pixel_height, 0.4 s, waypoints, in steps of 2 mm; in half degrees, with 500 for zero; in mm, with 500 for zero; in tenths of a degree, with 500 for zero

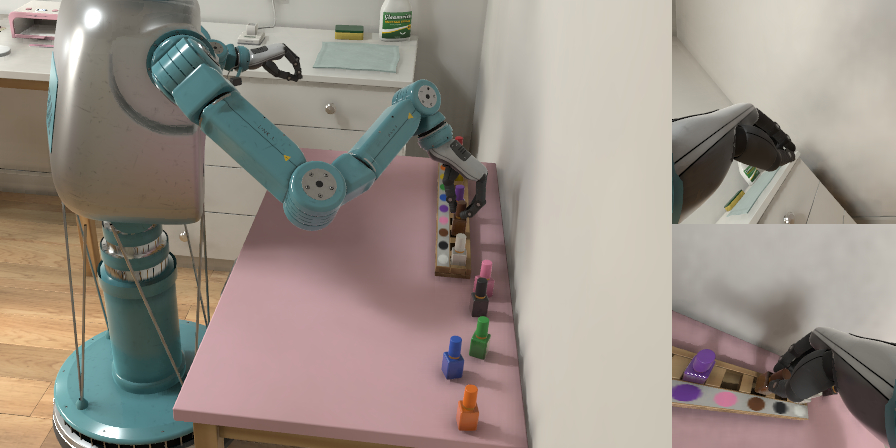R 258 719 1298, 0 100 0, 87 0 -49, 10, tips 15 32 125, 21 58 125, 3 56 125. L -84 706 1955, 66 71 25, -66 71 -25, 0, tips 14 -43 124, 21 -53 125, 4 -49 125. Base. Camera 1560, 1 51 86, 100 -3 0

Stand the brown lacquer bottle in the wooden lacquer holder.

R461207420496498499490t500511497i499494498m501495498 L295075427t499498499i499502499m500501500 B500500500
